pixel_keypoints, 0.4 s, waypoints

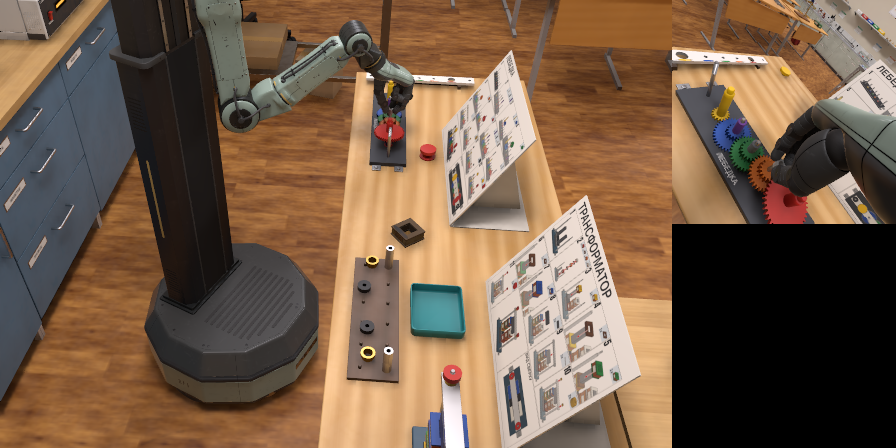R 151 -324 1804, -2 75 66, 93 -23 29, 4, tips 20 43 148, 31 66 150, 8 67 149, -13 52 67. Base. Camera 1053, 2 -75 -66

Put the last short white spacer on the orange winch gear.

R557271504550329504556328503t501512496i498494498m500494497r500500500 B500500500
